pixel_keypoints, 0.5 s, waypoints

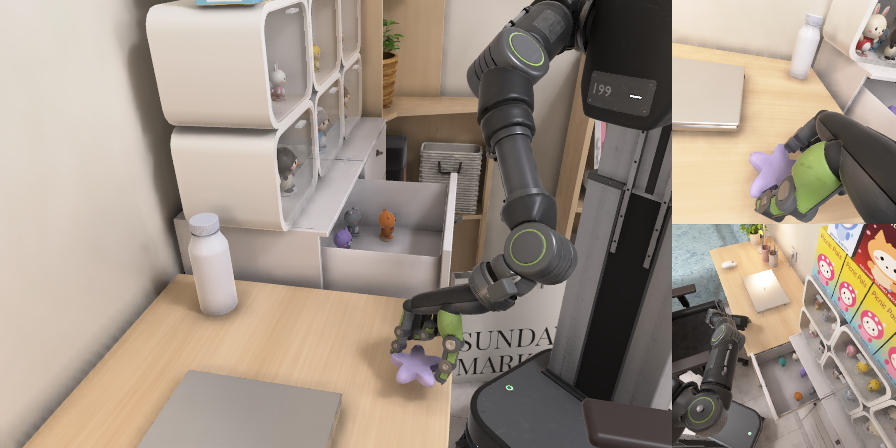R 107 180 681, -27 96 11, -73 -27 63, 40, tips 16 9 113, 17 81 113, 7 50 62, -12 47 56, -25 45 51. Camera 1268, -4 -88 -48

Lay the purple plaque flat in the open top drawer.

R606494513585626529564604525t501512499i500495500m500500500r500501499l500500500
